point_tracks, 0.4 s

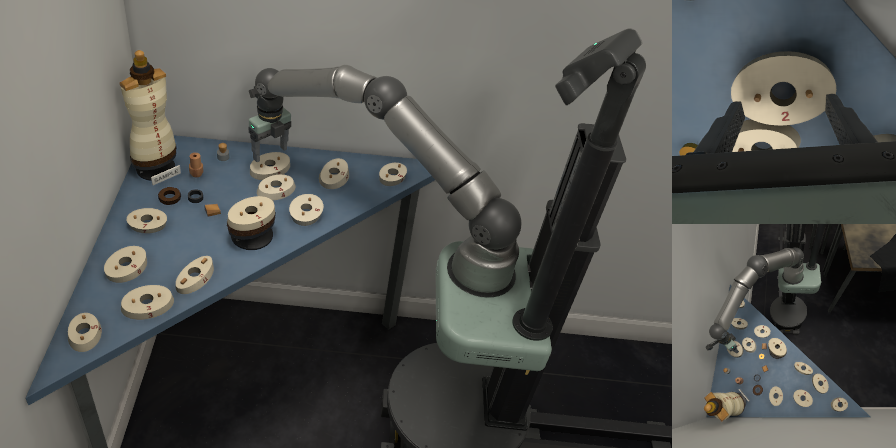R -184 -204 2083, -6 72 69, 78 -40 48, 81. Base. Camera 1364, 6 -72 -69
0: (269.1, 114.8, 2.001)
1: (254.1, 156.5, 2.059)
2: (284.0, 143.8, 2.108)
base: (0.000, 0.000, 0.000)

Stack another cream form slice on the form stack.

0: (269.1, 121.0, 2.014)
1: (254.3, 162.2, 2.072)
2: (283.9, 149.4, 2.121)
